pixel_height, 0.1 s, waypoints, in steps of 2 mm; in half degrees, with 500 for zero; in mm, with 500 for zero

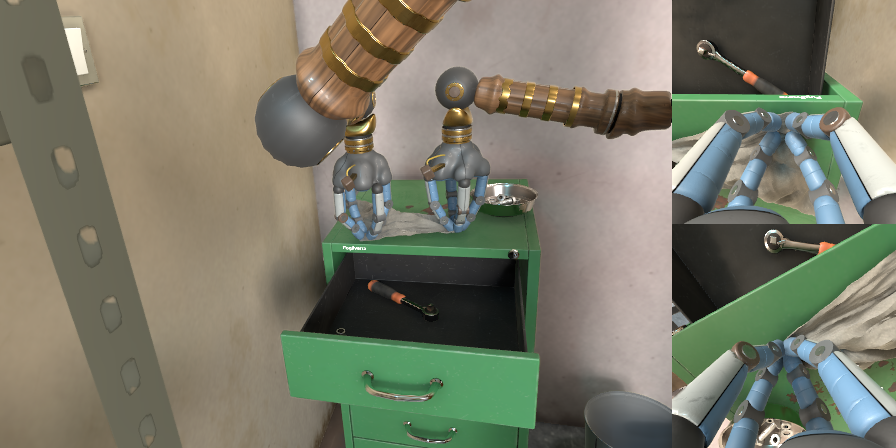R 221 425 994, 0 100 1, -4 -1 100, 0, tips 0 -9 180, 11 -1 181, 1 8 182, -11 0 180. L 26 429 1005, 0 100 0, -87 1 -49, 14, tips 0 16 178, 16 -1 179, 1 -18 179, -16 0 178. Camera 1297, -4 38 93, 100 10 0

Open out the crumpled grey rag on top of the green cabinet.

R456223434499500500500t500520487i472501481m500471481r528501481 L364231432500501501501t500502501i500502500m499501500r499501501
